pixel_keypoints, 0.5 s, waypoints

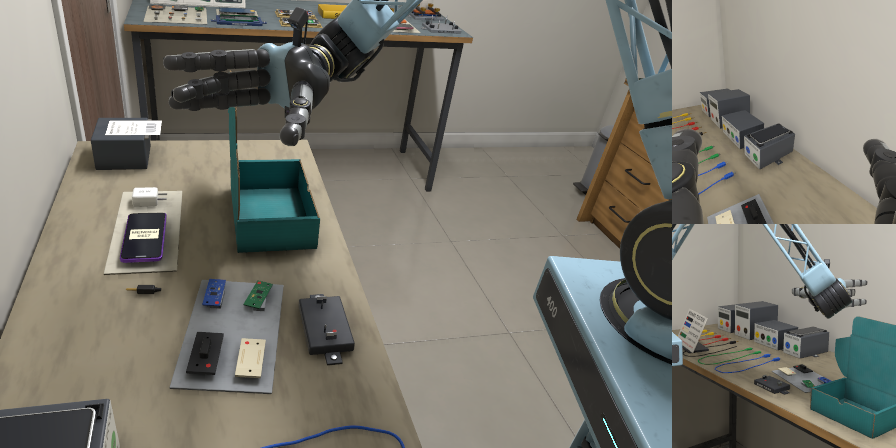R -134 -152 739, -52 52 -68, -85 -38 37, 152, tips 0 -93 176, 30 123 159, 0 90 178, -30 123 159. Base. Camera 624, 9 -83 -55

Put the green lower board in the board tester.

R452285481443382508357318495t500514500i500502498m500486500r500502498 B500500500
